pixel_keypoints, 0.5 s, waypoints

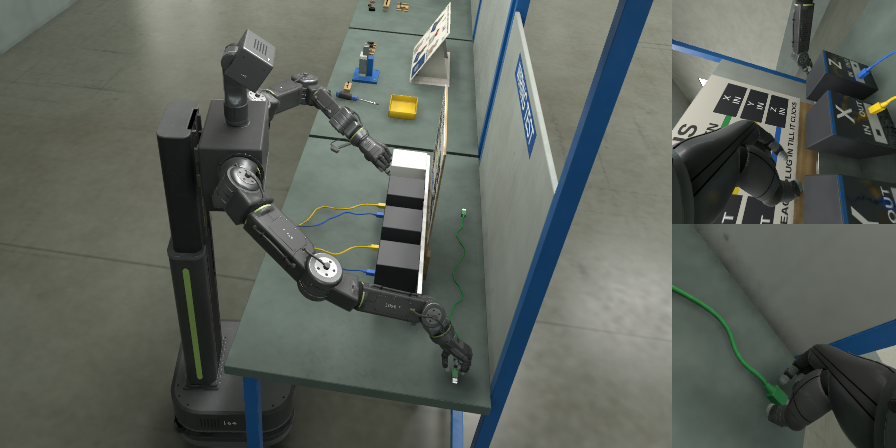R 314 386 1642, -9 89 44, 98 15 -10, 17, tips 13 19 104, 13 60 106, 5 37 61, -8 34 53, -18 33 47. L 152 -166 1945, 55 64 53, -43 -33 84, 17, tips 13 -18 104, 13 -60 105, 5 -36 62, -8 -34 55, -18 -33 50. Base. Camera 1329, 5 -78 -62

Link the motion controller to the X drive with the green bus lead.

R627642507613704491624707491t500500501i500499500m500500500r500500502l500500502 L527379500543416502551422498t500500500i500500500m500500500r500500500l500500500 B500500500
